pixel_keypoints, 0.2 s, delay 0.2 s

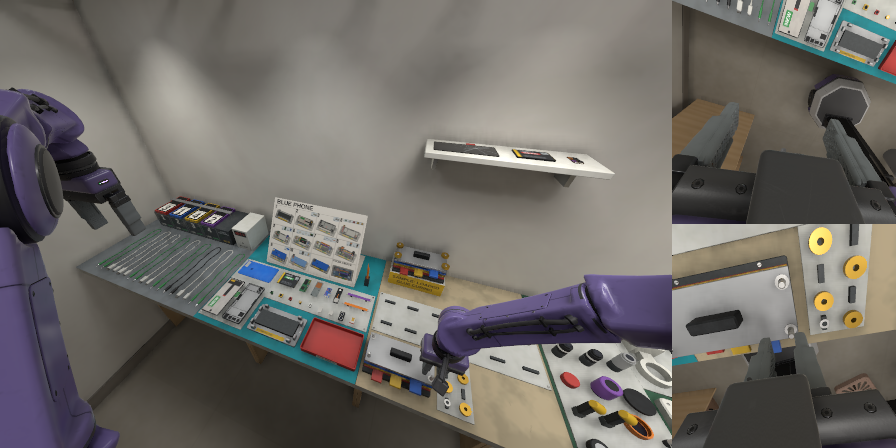R 253 383 587, 0 80 61, 94 21 -28, 24. L -479 2 490, 0 80 60, 98 13 -17, 94. Base. Camera 765, 0 -80 -60

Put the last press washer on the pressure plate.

R639718434611741442631752440 L244423499303505500261495500 B500500500
